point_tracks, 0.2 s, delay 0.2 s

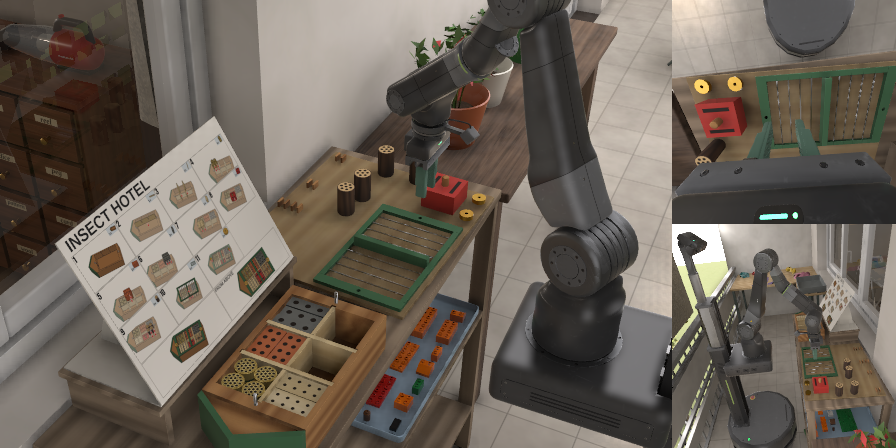R 179 -76 1879, 0 82 57, -48 50 -72, 32. Base. Camera 1995, 0 -82 -58
0: (428.0, 132.8, 1.810)
1: (429.8, 179.1, 1.898)
2: (419.2, 191.5, 1.861)
base: (0.000, 0.000, 0.000)

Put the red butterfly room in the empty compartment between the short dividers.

0: (444.0, 110.8, 1.882)
1: (445.1, 156.1, 1.970)
2: (434.9, 167.7, 1.933)
